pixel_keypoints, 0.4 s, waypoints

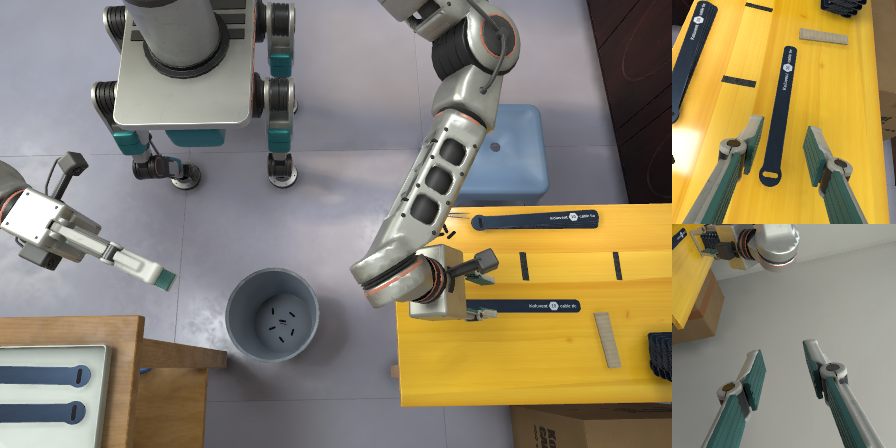R -232 63 603, 91 40 -12, 0 -29 -96, 40. L 242 118 775, 67 23 71, -2 96 -29, 42. Camera 1478, 0 -29 -96

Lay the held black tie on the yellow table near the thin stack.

R239516499326579499309565499 L608591497647635497645578497
